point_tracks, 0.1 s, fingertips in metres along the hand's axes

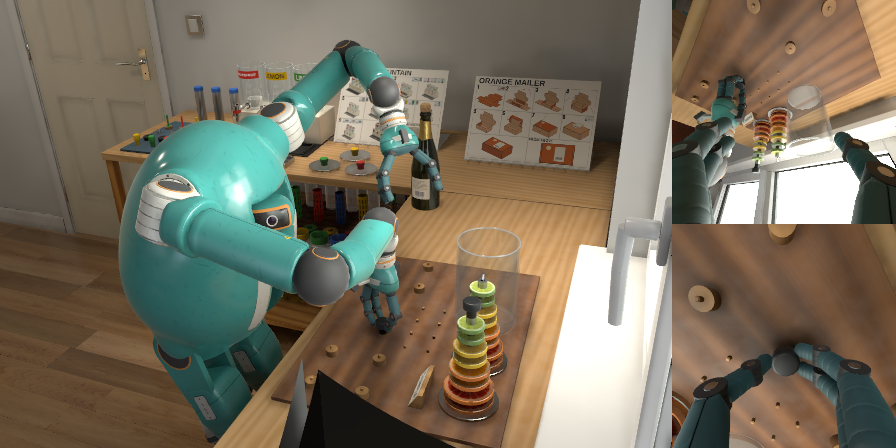R 101 211 1455, 5 89 45, -55 -35 76, 24, tips 0 -21 146, 12 20 147, -12 21 147. L 172 -76 1503, 27 96 -11, 92 -22 32, 112, tips 0 65 146, 12 -64 147, -12 -63 147. Base. Camera 880, -6 -89 -44
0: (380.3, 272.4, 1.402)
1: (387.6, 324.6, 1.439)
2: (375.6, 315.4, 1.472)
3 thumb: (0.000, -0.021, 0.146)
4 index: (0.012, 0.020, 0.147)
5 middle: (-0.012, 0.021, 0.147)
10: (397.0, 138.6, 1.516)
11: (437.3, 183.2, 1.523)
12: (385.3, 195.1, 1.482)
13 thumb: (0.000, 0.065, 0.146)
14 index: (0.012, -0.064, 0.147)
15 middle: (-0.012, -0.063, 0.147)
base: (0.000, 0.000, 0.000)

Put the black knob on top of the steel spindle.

0: (380.2, 271.3, 1.402)
1: (385.4, 322.0, 1.444)
2: (377.5, 315.9, 1.466)
3 thumb: (0.000, -0.017, 0.144)
4 index: (0.012, 0.017, 0.146)
5 middle: (-0.012, 0.018, 0.146)
10: (397.0, 138.6, 1.516)
11: (437.5, 183.2, 1.523)
12: (385.4, 195.1, 1.481)
15 middle: (-0.012, -0.064, 0.147)
